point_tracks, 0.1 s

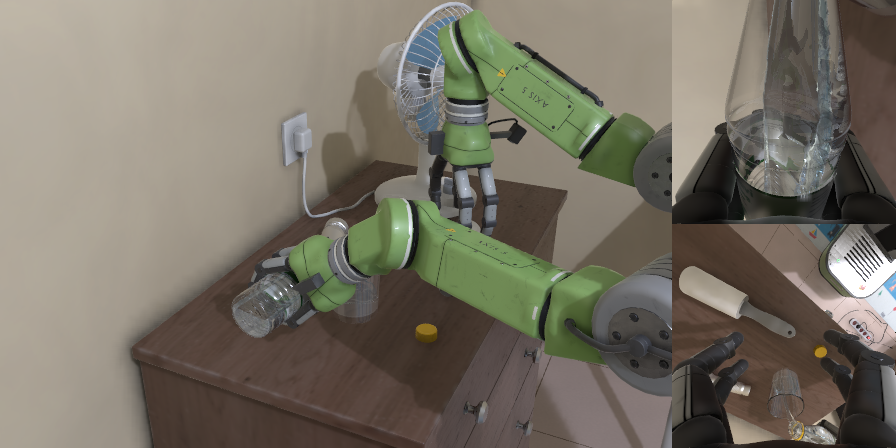R 186 -13 1066, 2 90 43, 22 42 -88, 89, tips 19 -53 147, 18 53 147, -18 52 147, -18 -53 146. L -91 99 971, -68 35 65, 51 86 7, 0, tips 19 6 143, 18 -4 141, -18 -6 141, -18 4 141. Camera 593, -2 -90 -43
0: (463.8, 138.3, 1.014)
1: (446.0, 200.4, 1.114)
2: (473.5, 230.2, 1.018)
3: (0.019, -0.053, 0.147)
4: (0.018, 0.053, 0.147)
5: (-0.018, 0.052, 0.147)
6: (-0.018, -0.053, 0.146)
10: (327.5, 268.5, 0.893)
11: (272.4, 301.5, 0.972)
12: (264.8, 289.1, 0.970)
13: (0.019, 0.006, 0.143)
14: (0.018, -0.004, 0.141)
15: (-0.018, -0.006, 0.141)
16: (-0.018, 0.004, 0.141)

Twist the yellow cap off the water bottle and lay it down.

0: (463.9, 138.2, 1.013)
1: (446.0, 200.4, 1.114)
2: (473.6, 230.3, 1.017)
5: (-0.018, 0.053, 0.147)
10: (328.3, 267.2, 0.892)
11: (272.7, 300.4, 0.971)
12: (265.2, 287.9, 0.969)
13: (0.019, -0.020, 0.126)
14: (0.018, 0.030, 0.115)
15: (-0.018, 0.028, 0.117)
16: (-0.018, -0.031, 0.116)
